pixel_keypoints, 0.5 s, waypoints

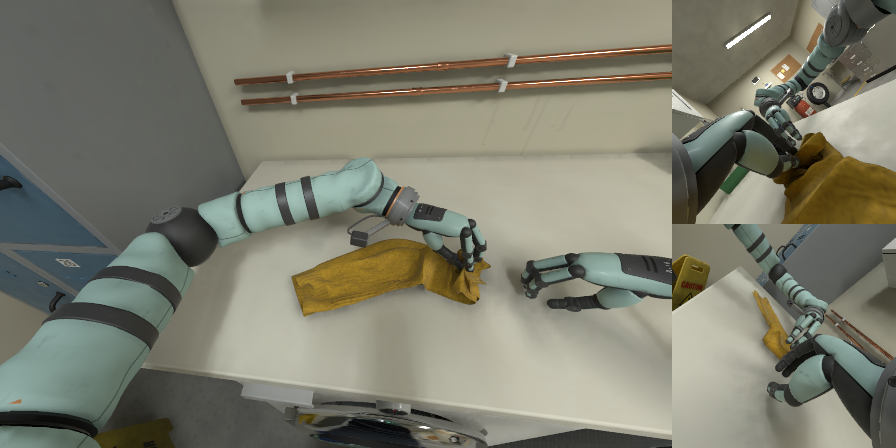R 287 100 307, -20 60 78, -83 -53 19, 17, tips 13 26 103, 18 55 104, 4 57 105. L 200 60 340, 58 77 28, -62 20 76, 0, tips 13 -29 104, 18 -41 105, 3 -41 106. Base. Head 15 24. Camera 331, -8 -74 -67

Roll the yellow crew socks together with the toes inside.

R776534583685601569666584558t500503500i500496500m500497500 L593464500t505462478i496525484m502514491 B500500500 E500500
